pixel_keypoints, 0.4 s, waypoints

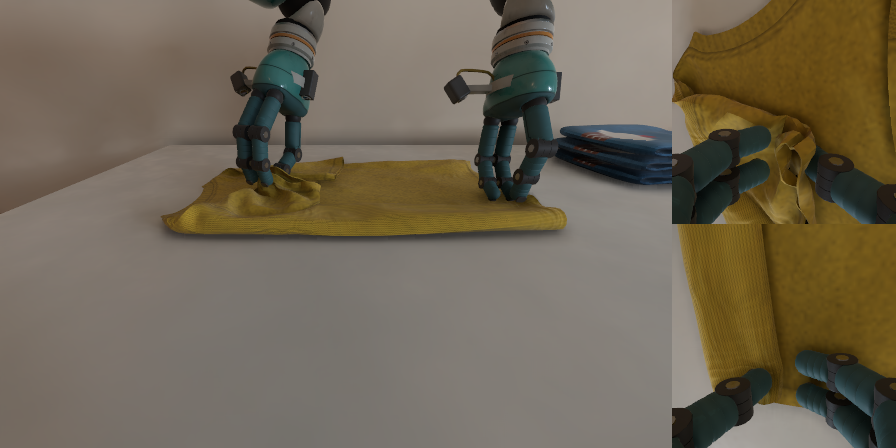R 214 -44 332, 0 99 11, 0 -11 99, 14, tips 0 -16 146, 12 15 146, -12 15 147. L -88 -64 352, -20 98 5, 37 3 93, 16, tips 0 17 145, 12 -16 147, -12 -16 146. Base. Head 0 29. Camera 945, 0 -88 -48

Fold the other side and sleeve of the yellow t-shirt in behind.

R679257508678410519656411550t500493500i500507500m500508500 L455263516454405570431397528t500512500i500488500m500488500
